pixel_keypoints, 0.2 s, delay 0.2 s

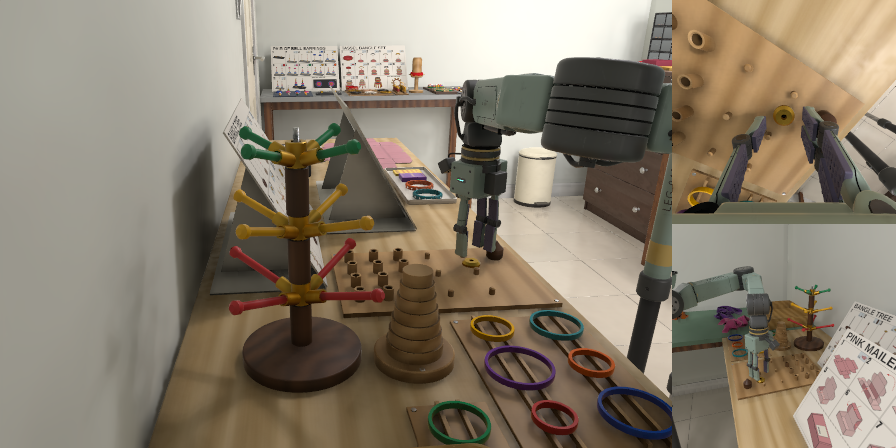R 242 33 961, 1 94 34, 82 -20 54, 46. Base. Camera 399, 0 -94 -34

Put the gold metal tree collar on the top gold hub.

R639449509621552509646539509
